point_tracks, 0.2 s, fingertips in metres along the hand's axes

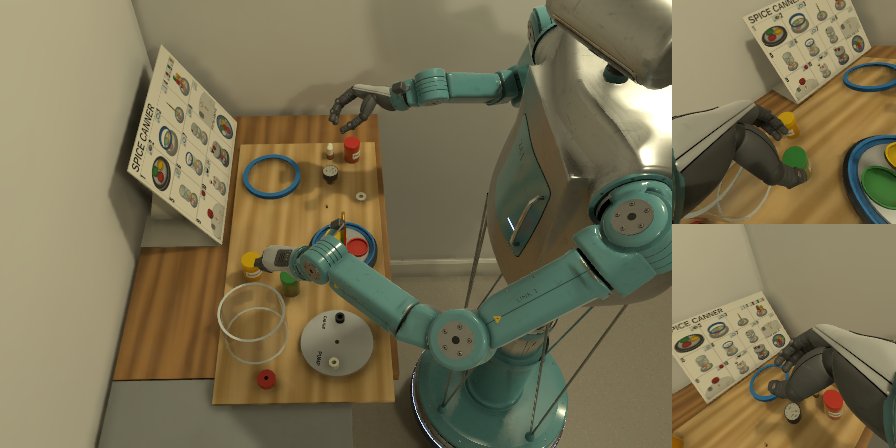R 9 -231 1409, -69 70 19, -53 -66 53, 23, tips 15 28 124, 24 65 125, 6 66 125. L -100 91 1300, 9 31 95, 97 18 -15, 61, tips 15 -9 125, 21 -85 125, 4 -85 126. Base. Camera 1180, -1 -62 -79
0: (375.9, 83.0, 1.386)
1: (344.0, 127.4, 1.398)
2: (334.1, 116.7, 1.421)
3 thumb: (0.015, 0.028, 0.124)
4 index: (0.024, 0.065, 0.125)
5 middle: (0.006, 0.066, 0.125)
10: (277.1, 250.9, 1.186)
11: (305.9, 270.1, 1.293)
12: (269.0, 262.6, 1.306)
13 thumb: (0.015, -0.009, 0.125)
14 index: (0.021, -0.085, 0.125)
15 middle: (0.004, -0.085, 0.126)
base: (0.000, 0.000, 0.000)

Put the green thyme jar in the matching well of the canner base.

0: (375.9, 83.0, 1.386)
1: (344.1, 127.5, 1.398)
2: (334.2, 116.7, 1.420)
4 index: (0.024, 0.066, 0.126)
10: (277.5, 253.2, 1.194)
11: (306.0, 272.1, 1.301)
12: (269.5, 264.6, 1.314)
